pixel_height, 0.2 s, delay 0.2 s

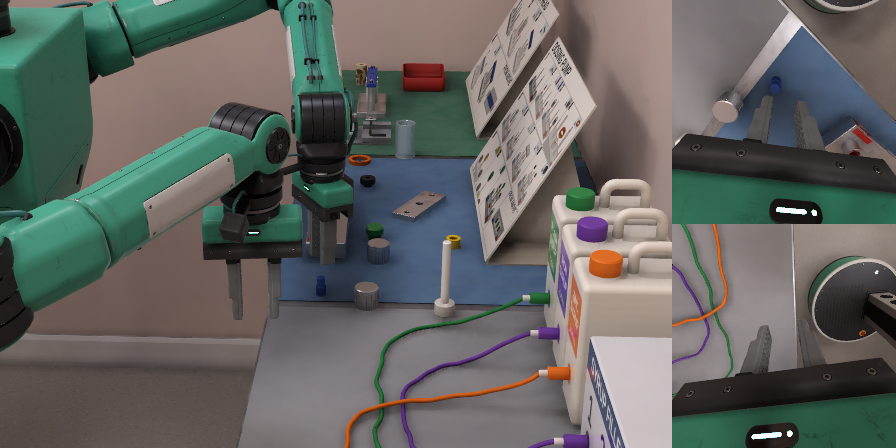R -96 604 1148, 0 100 1, -100 0 -5, 31. L -24 696 1496, -1 100 1, -45 -1 89, 26. Base. Camera 760, 0 40 92, 100 0 0

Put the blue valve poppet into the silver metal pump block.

R255306156 L320259057 B500500500
